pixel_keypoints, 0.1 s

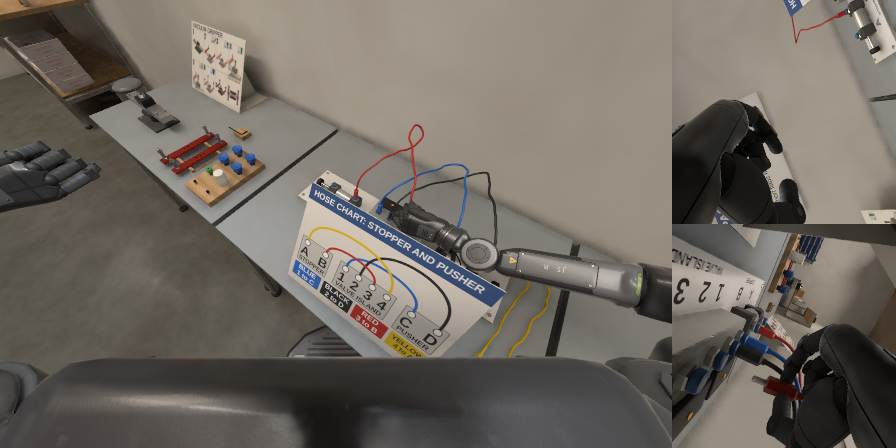R 203 -44 637, 2 -63 78, -100 -2 1, 2, tips 18 34 106, 20 57 107, 6 46 63, -10 43 55, -22 42 50. L -450 -105 394, 1 -65 76, -100 3 4, 16, tips 17 -26 106, 17 -69 108, 6 -44 74, -10 -40 66, -21 -39 60. Base. Head 0 56. Camera 640, 0 -55 -83

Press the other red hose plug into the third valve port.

R579522522571481520566481520t501509495i500491495m500500500r501500500l501500500 L168469499237410499254409500t500500500i500500500m500500500r500500500l499500500 B500500500 E500499
